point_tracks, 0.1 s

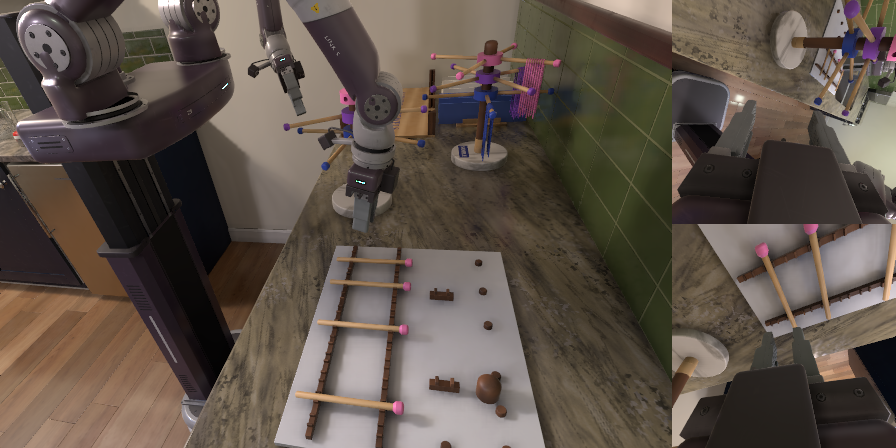R 51 -8 692, -6 78 62, -39 56 -74, 23. L -102 -329 1030, 35 91 -24, -6 -23 -97, 66. Base. Camera 508, -11 -82 -57
0: (370.5, 160.5, 0.617)
1: (366.8, 212.3, 0.708)
2: (359.0, 225.1, 0.676)
10: (283.5, 66.5, 1.058)
11: (294.9, 93.2, 0.988)
12: (299.7, 110.3, 1.072)
base: (0.000, 0.000, 0.000)

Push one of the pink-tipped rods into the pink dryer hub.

0: (372.2, 180.4, 0.634)
1: (365.7, 228.9, 0.724)
2: (361.8, 242.7, 0.690)
10: (283.4, 66.5, 1.058)
11: (294.8, 93.2, 0.988)
12: (299.6, 110.4, 1.072)
